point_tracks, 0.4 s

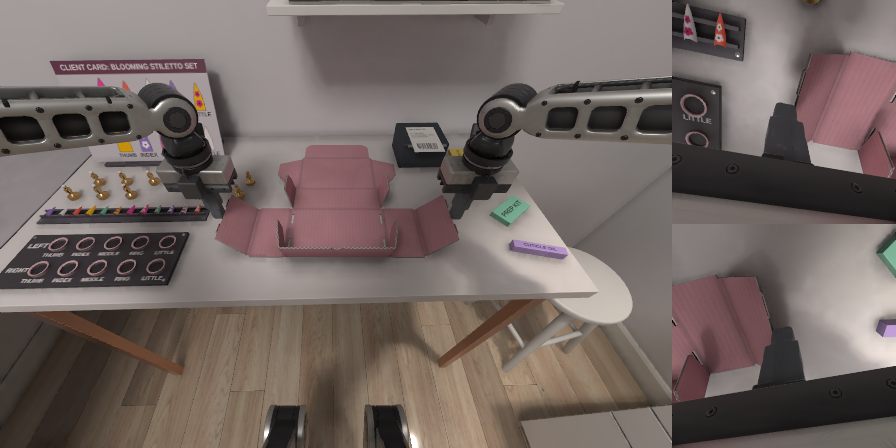R 244 -24 526, 1 65 76, 100 -1 -1, 0. L -240 -26 527, -1 64 77, 100 1 1, 0. Base. Head 0 50. Camera 451, 0 -64 -77
0: (480.0, 162.4, 0.434)
1: (450.5, 211.2, 0.526)
2: (460.4, 211.1, 0.525)
10: (192.8, 161.8, 0.435)
11: (221.8, 210.4, 0.527)
12: (211.9, 210.3, 0.527)
base: (0.000, 0.000, 0.000)
head: (-0.001, 0.874)

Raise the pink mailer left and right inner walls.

0: (484.1, 184.3, 0.471)
1: (455.1, 226.3, 0.563)
2: (464.4, 226.3, 0.563)
10: (188.5, 183.7, 0.472)
11: (217.1, 225.6, 0.564)
12: (207.8, 225.5, 0.564)
head: (-0.001, 0.873)
